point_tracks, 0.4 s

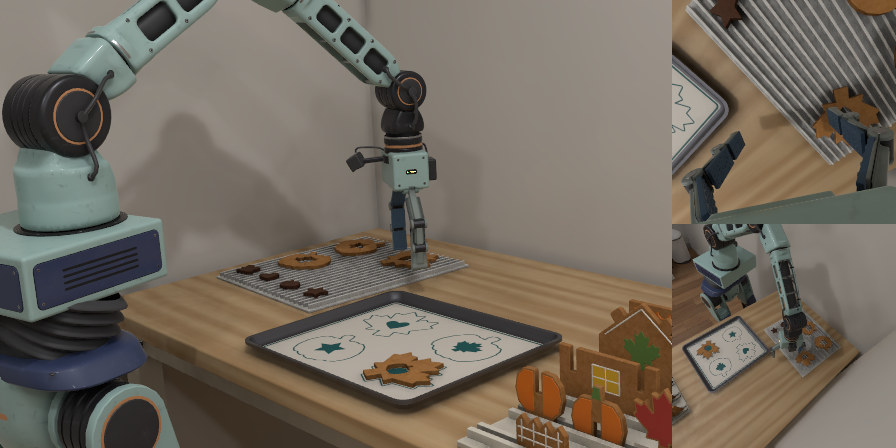R 124 53 1690, 7 97 22, -17 -21 96, 126. Base. Camera 1335, -7 -97 -23
0: (404.5, 185.2, 1.664)
1: (418.9, 265.3, 1.620)
2: (398.2, 244.6, 1.761)
base: (0.000, 0.000, 0.000)

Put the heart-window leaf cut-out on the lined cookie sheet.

0: (405.9, 180.6, 1.749)
1: (419.6, 256.7, 1.706)
2: (399.1, 237.1, 1.847)
